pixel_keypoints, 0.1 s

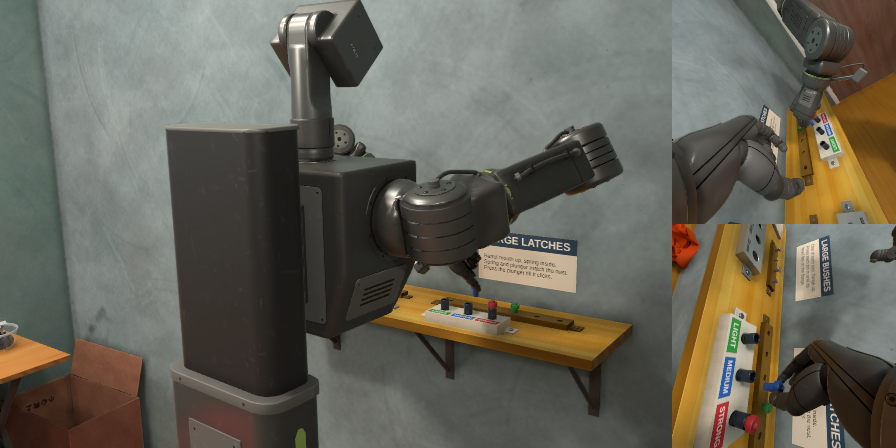R 276 121 1478, 60 76 24, -11 -21 97, 4, tips 13 26 104, 13 52 105, 4 34 73, -8 34 51, -17 33 46. L 123 -10 1557, 17 97 15, -93 11 34, 25, tips 13 -13 104, 13 -65 106, 5 -36 63, -8 -33 55, -18 -33 50. Camera 504, -3 -98 -20

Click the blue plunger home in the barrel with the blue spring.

R595527501630596503627592499t501513496i502488496m500500499r500500500l500500500 L548408500547493500567490500t500500500i500500500m500500500r500500500l500500500
